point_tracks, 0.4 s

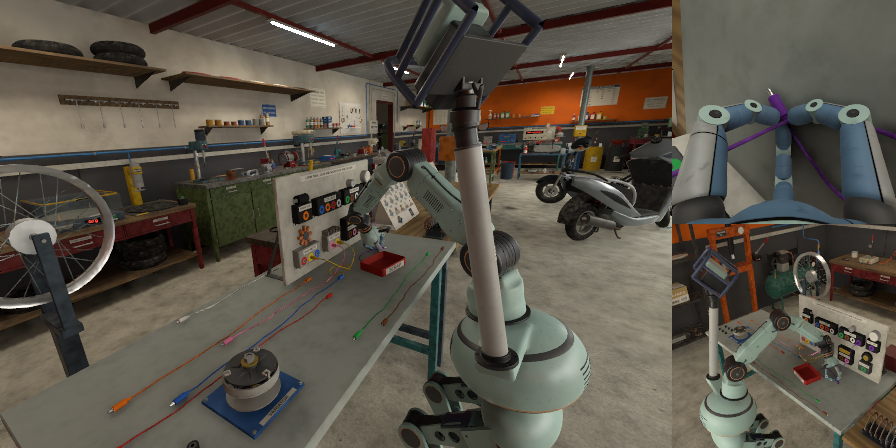R 203 115 1446, 47 63 62, -56 75 -35, 12, tips 0 -14 133, 13 6 132, -13 7 133. Base. Camera 1333, -5 -96 -28
0: (368.0, 231.8, 1.372)
1: (380.0, 244.9, 1.451)
2: (376.5, 250.3, 1.440)
3: (0.000, -0.014, 0.133)
4: (0.013, 0.006, 0.132)
5: (-0.013, 0.007, 0.133)
base: (0.000, 0.000, 0.000)

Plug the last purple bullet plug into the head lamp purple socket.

0: (367.9, 232.6, 1.373)
1: (379.3, 246.5, 1.451)
2: (377.2, 249.8, 1.444)
4: (0.006, 0.003, 0.133)
5: (-0.006, 0.003, 0.133)
